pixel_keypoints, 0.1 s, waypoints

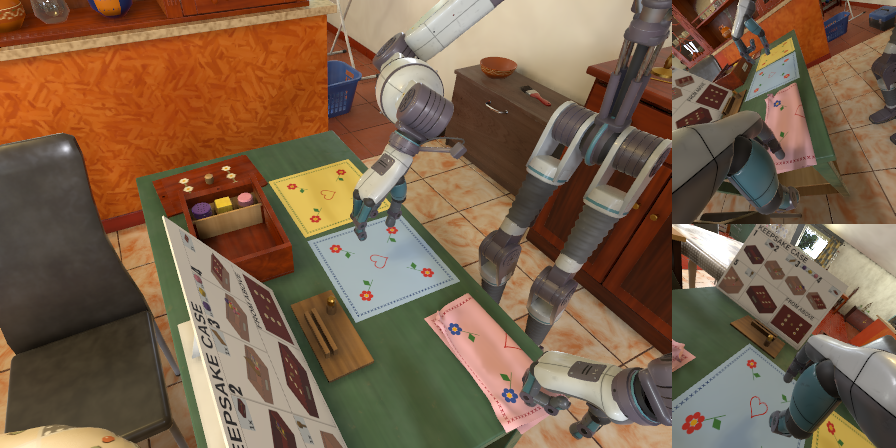R 86 5 895, 0 75 66, -83 37 -42, 33, tips 21 21 153, 21 95 154, 9 54 93. L 345 298 673, 7 78 62, 71 40 -58, 32, tips 22 -21 153, 22 -93 155, 9 -54 93. Base. Camera 695, 0 -74 -67

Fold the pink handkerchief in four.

R543433499548496497530508500t500499500i500501500m500500500 L758748483722796524699766500t500494500i501508500m500500499 B500500500
